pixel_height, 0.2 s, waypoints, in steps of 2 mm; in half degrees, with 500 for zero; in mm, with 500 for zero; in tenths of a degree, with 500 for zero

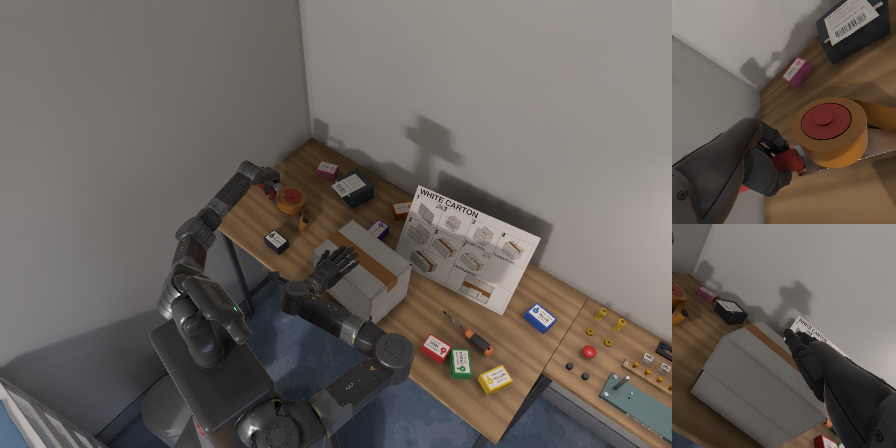R -55 1258 789, 24 92 31, 56 -40 73, 30, tips 55 104 75, 27 144 97, 4 153 102, -18 144 98, -40 124 84. L -299 1388 1276, -14 99 6, -49 -1 -87, 16, tips 7 -30 124, 22 -60 125, 5 -62 125, -12 -63 121, -28 -65 109. Base. Camera 2273, -3 78 62, 100 3 0

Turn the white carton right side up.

R331277507500500500499i500499501m500500500r500499501l500500500 L271194428498500494485t505470489i499513496m499504498r501508497l502505499 B500500500
